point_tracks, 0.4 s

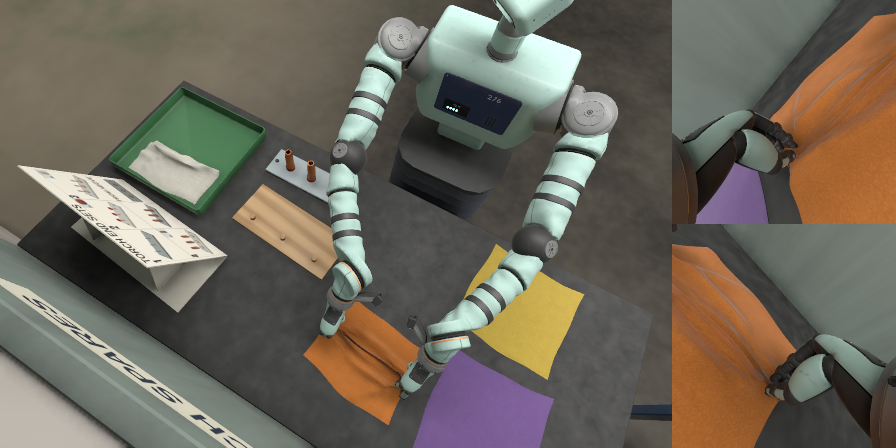R -12 269 990, -3 44 90, -55 74 -38, 0, tips 13 22 105, 17 34 102, 3 36 104. L 167 378 944, -3 44 90, 55 -74 38, 0, tips 13 -37 102, 22 -45 104, 4 -50 102. Base. Camera 1028, 2 -42 -91
0: (331.3, 318.9, 0.882)
1: (332.6, 326.0, 0.994)
2: (328.2, 332.6, 0.986)
3: (0.013, 0.022, 0.105)
4: (0.017, 0.034, 0.102)
5: (0.003, 0.036, 0.104)
10: (414.6, 375.3, 0.836)
11: (406.0, 375.8, 0.948)
12: (401.9, 383.2, 0.940)
13: (0.013, -0.037, 0.102)
14: (0.022, -0.045, 0.104)
15: (0.004, -0.050, 0.102)
base: (0.000, 0.000, 0.000)

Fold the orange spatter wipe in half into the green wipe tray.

0: (331.6, 316.1, 0.863)
1: (332.9, 323.7, 0.975)
2: (328.4, 330.5, 0.967)
3: (0.015, 0.052, 0.093)
4: (0.015, 0.022, 0.095)
5: (0.005, 0.030, 0.100)
10: (416.9, 374.4, 0.816)
11: (407.7, 375.0, 0.928)
12: (403.6, 382.6, 0.920)
13: (0.016, -0.055, 0.093)
14: (0.016, -0.030, 0.097)
15: (0.004, -0.047, 0.101)
